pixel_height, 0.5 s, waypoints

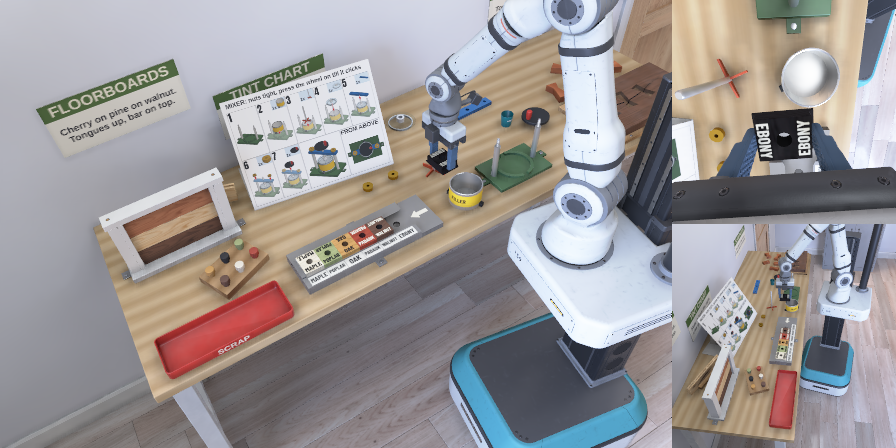R 167 976 1101, 1 100 1, 53 0 -85, 57. Base. Camera 1119, -8 73 68, 99 10 0

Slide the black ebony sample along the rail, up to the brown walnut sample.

R418196070500505500490 B500500500
